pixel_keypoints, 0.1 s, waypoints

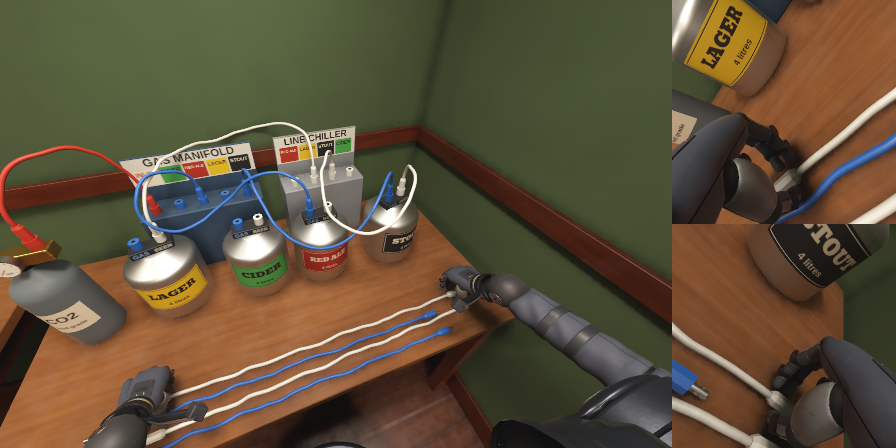R 348 207 759, 13 66 74, -34 -67 66, 23, tips 15 28 124, 24 66 126, 7 65 125, -10 40 66, -21 39 60. L -385 387 563, -25 72 65, 31 70 -65, 23, tips 14 -28 124, 24 -66 125, 6 -66 125, -10 -40 66, -21 -39 59. Base. Camera 682, 0 -74 -68

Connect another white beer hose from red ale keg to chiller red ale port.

R623570499t500500500i500501500r500500500l500500500 L316730500327775496330737503t501500500m500500500r500500498l501500499 B500500500
